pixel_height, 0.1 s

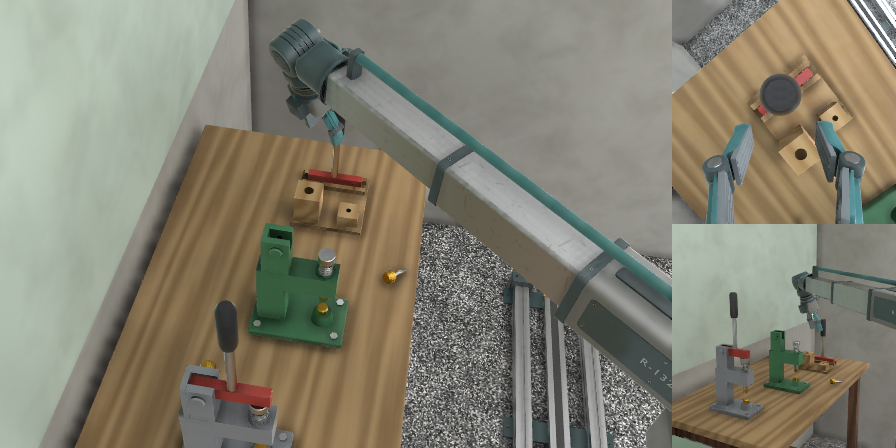R 34 942 1062, 23 94 23, 70 0 -71, 55. Camera 1127, 4 75 66, 100 -6 0

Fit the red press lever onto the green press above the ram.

R335129162
